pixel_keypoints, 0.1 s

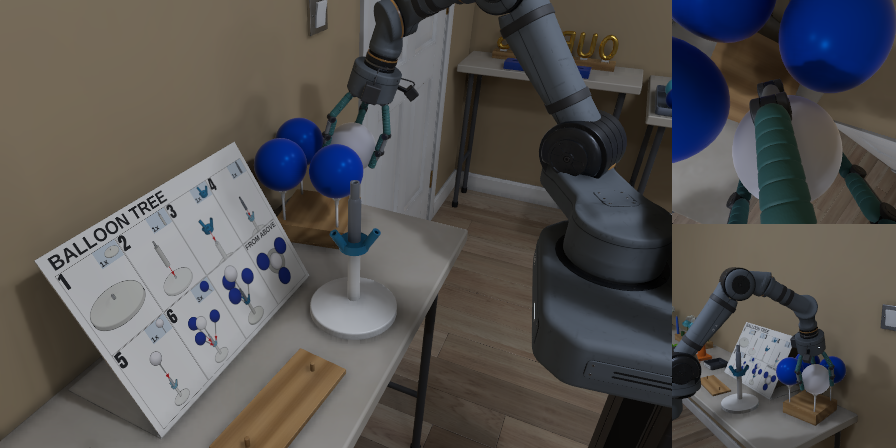R 32 -162 1181, -28 78 56, -76 -54 37, 107. Base. Camera 1440, -1 -85 -53

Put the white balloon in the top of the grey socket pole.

R530307494534401495493361493
